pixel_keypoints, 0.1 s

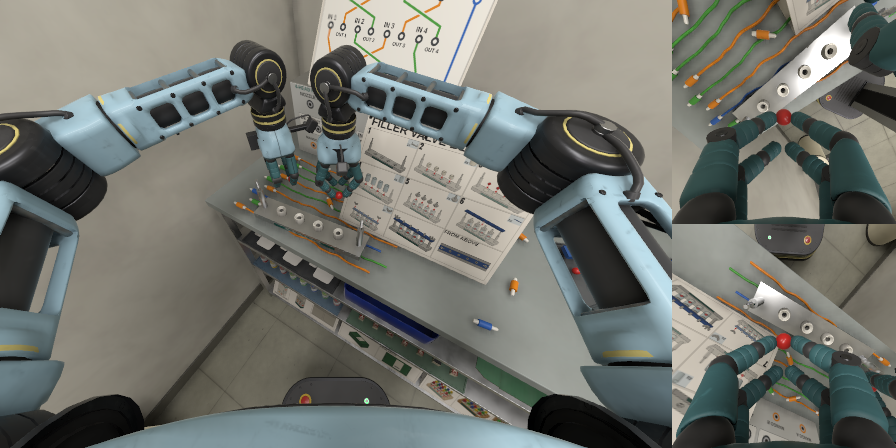R 5 -84 520, 0 61 79, -100 6 -4, 13, tips 19 -15 131, 19 14 131, -19 9 130, -19 -9 130. L -122 -106 537, 0 62 79, 41 72 -56, 13, tips 19 14 131, 19 -15 131, -19 -11 130, -19 9 129. Base. Head 0 52. Camera 552, 0 -61 -79

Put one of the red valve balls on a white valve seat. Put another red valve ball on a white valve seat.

R502405591506465575497465576t500504499i500493498m500500500r500501500 L441392589452457582449449567t500495499i500507497m500500500r500500501 B500500500
